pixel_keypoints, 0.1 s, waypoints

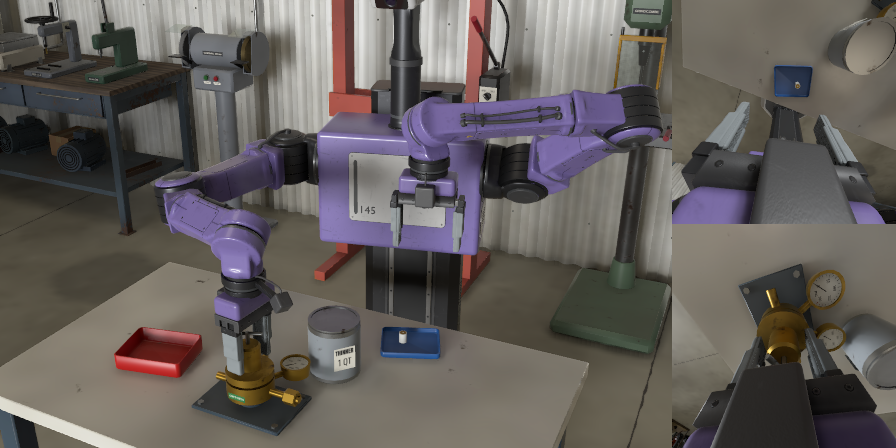R -141 214 1290, 1 92 40, 55 -34 76, 57. L 158 28 1388, 2 92 39, -97 -9 24, 94. Base. Camera 1607, -2 -92 -39

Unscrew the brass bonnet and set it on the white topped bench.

R407597500388708506436683493 L591427500 B500500500
